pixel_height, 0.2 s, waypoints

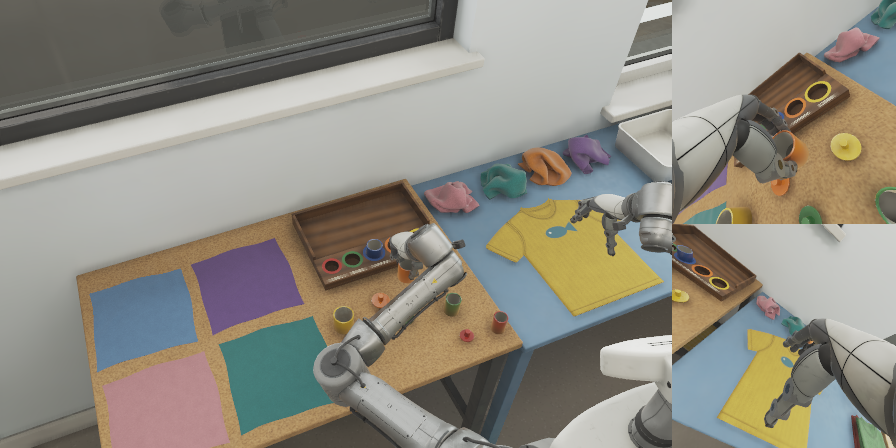R 611 1131 1016, 0 100 0, -38 0 93, 104, tips 9 -10 133, 25 112 135, 7 113 135, -11 113 131. L 165 1240 1008, 0 100 -1, 38 -1 -93, 41, tips 14 -22 134, 26 -79 135, 7 -79 135, -11 -47 60. Base. Camera 1338, -1 73 68, 100 2 0

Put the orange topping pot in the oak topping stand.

R592233207 L403253098502500500485t500483497i499508498m500507498r500501500 B500500500
